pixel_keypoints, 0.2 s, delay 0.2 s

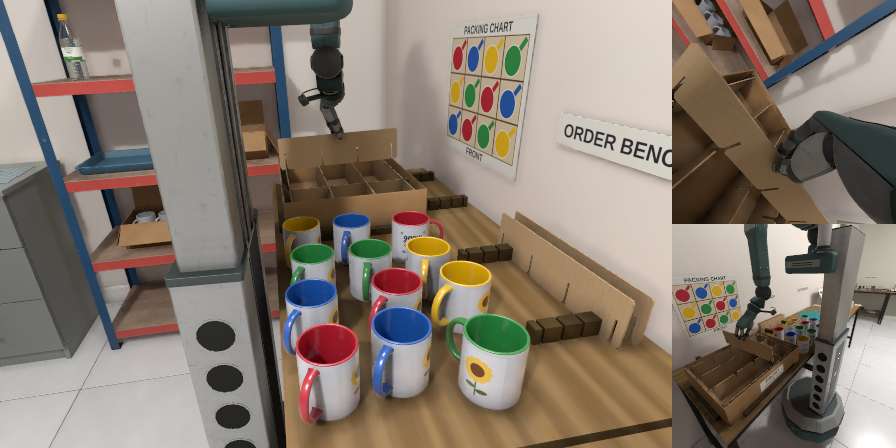R 5 -254 1145, 32 82 47, -23 -42 88, 0, tips 14 41 124, 21 52 125, 2 53 125. Base. Camera 442, -5 -91 -41

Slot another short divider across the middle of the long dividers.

R490314487503375499501369504t507533482i498476488m503485492 B500500500
